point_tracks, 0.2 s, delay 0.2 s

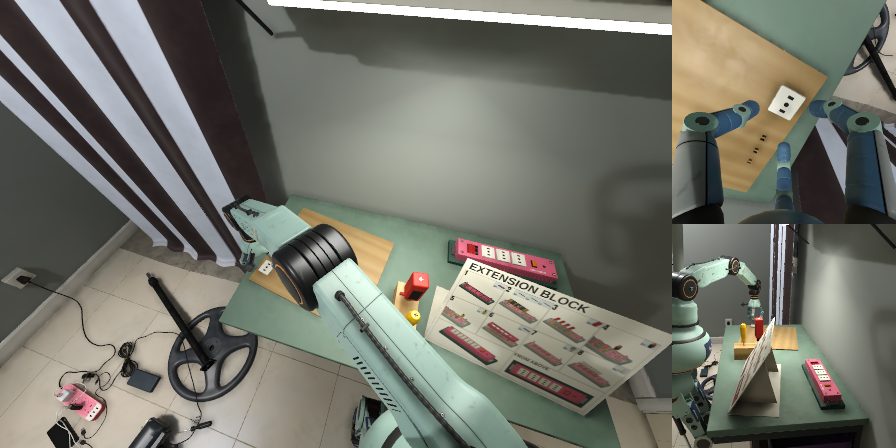R -248 123 823, -1 60 80, -88 -39 28, 64, tips 0 -40 146, 35 20 146, -35 20 147. Base. Camera 804, 0 -61 -79
0: (254.2, 239.5, 0.727)
1: (273.1, 263.8, 0.811)
2: (253.8, 253.4, 0.835)
3: (0.000, -0.040, 0.146)
4: (0.035, 0.020, 0.146)
5: (-0.035, 0.020, 0.147)
base: (0.000, 0.000, 0.000)

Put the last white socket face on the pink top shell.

0: (254.4, 240.0, 0.730)
1: (273.2, 264.3, 0.814)
2: (253.9, 253.9, 0.838)
4: (0.035, 0.021, 0.146)
